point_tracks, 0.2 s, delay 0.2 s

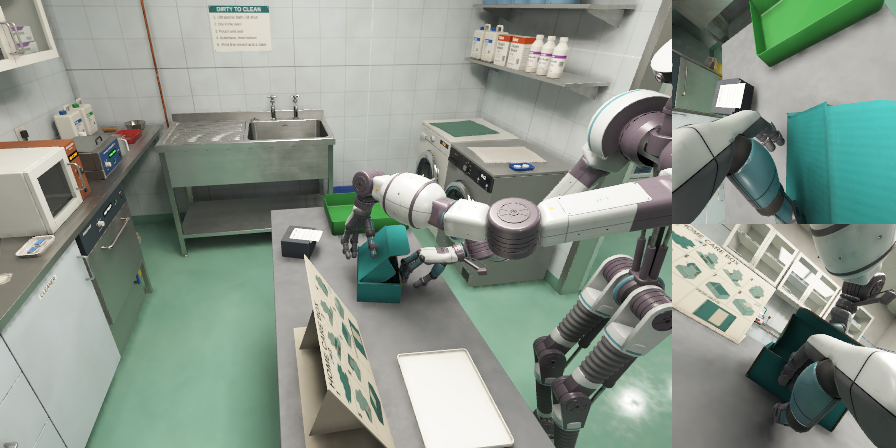R 256 190 1296, -56 73 39, -83 -48 -29, 31, tips 21 32 153, 29 84 155, 6 82 154. L 88 98 1296, 11 99 -3, 51 -8 -85, 108, tips 20 7 153, 30 -121 155, 6 -121 154. Base. Camera 843, 1 -87 -50
0: (434.1, 254.4, 1.249)
1: (416.4, 282.4, 1.304)
2: (404.9, 275.9, 1.289)
3: (0.021, 0.032, 0.153)
4: (0.029, 0.084, 0.155)
5: (0.006, 0.082, 0.154)
10: (357.1, 216.9, 1.299)
11: (372.4, 251.7, 1.241)
12: (350.8, 252.3, 1.350)
13: (0.020, 0.007, 0.153)
14: (0.030, -0.121, 0.155)
15: (0.006, -0.121, 0.154)
base: (0.000, 0.000, 0.000)

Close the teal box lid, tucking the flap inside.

0: (433.7, 254.5, 1.249)
1: (416.3, 282.6, 1.304)
2: (404.2, 275.8, 1.289)
3: (0.021, 0.031, 0.153)
4: (0.029, 0.084, 0.154)
5: (0.005, 0.087, 0.155)
10: (357.4, 218.1, 1.300)
11: (372.5, 253.1, 1.244)
12: (351.2, 253.4, 1.350)
13: (0.023, 0.005, 0.154)
